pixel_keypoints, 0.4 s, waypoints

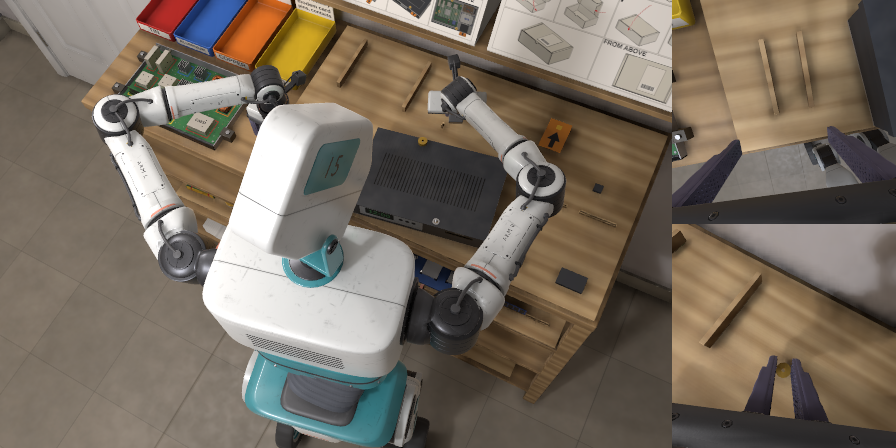R 295 -280 1678, 14 -3 99, 99 5 -14, 21. L -114 -170 1601, 10 44 89, 85 43 -31, 128. Base. Camera 1448, -10 -44 -89

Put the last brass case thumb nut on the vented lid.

R615334454604345457618343459 L443350500476411500428374499 B500500500
